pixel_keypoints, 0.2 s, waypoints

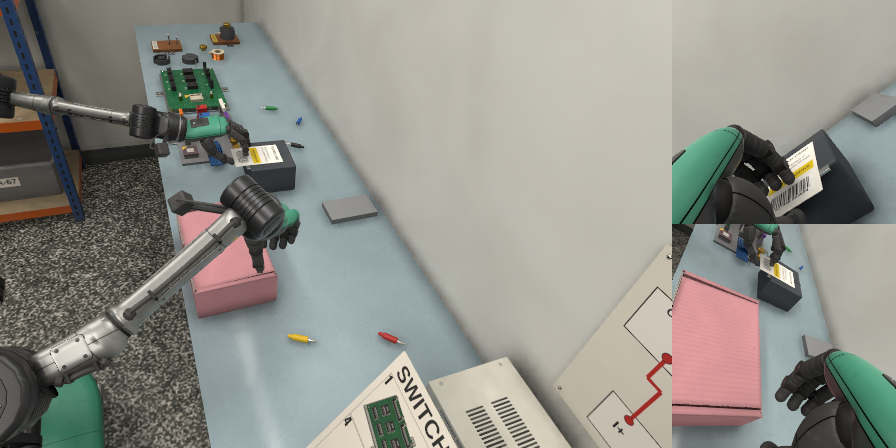R -122 50 791, -8 73 68, 10 -67 74, 39, tips 15 20 125, 21 74 125, 4 73 125, -13 75 122, -27 76 109. L -237 -165 1134, 45 52 72, -83 54 13, 25, tips 15 -27 124, 21 -66 125, 4 -68 125, -12 -68 122, -27 -70 109. Base. Camera 742, 11 -74 -67

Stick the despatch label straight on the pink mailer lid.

R425461500423563498431523502t500500500i500500500m500500500r500500500l500500500 L369346500393405501411387500t500501501i500498501m500501501r500500500l500500500 B500500500
